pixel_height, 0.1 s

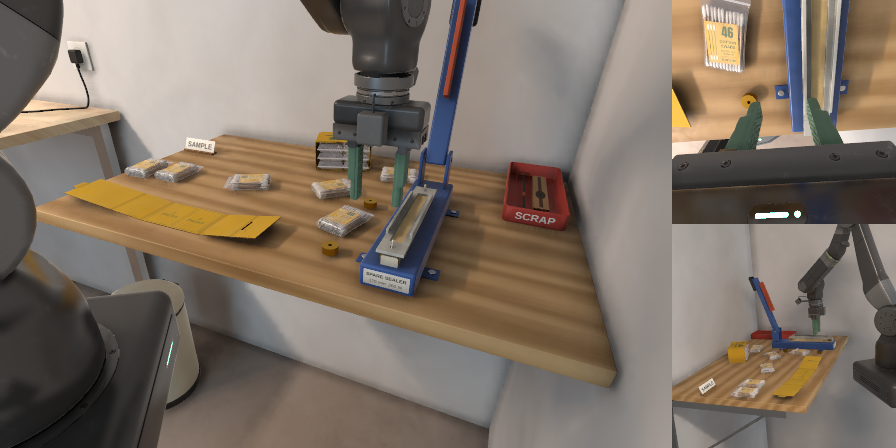R 57 210 479, 0 100 -1, 92 0 -39, 47. Base. Camera 309, 0 47 88, 100 -1 0

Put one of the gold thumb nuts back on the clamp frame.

R342194095500500500500 B500500500
